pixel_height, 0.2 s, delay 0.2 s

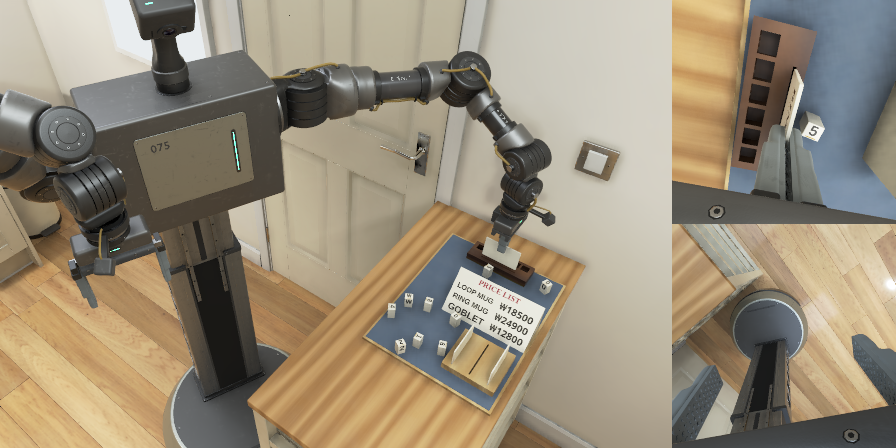R -343 696 601, 0 100 0, -88 0 -47, 110. L 435 1030 1021, -1 100 0, -62 0 -78, 2. Base. Camera 1129, 0 68 73, 100 0 0

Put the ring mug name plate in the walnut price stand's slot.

R128285432 L501248094500500500498 B500500500
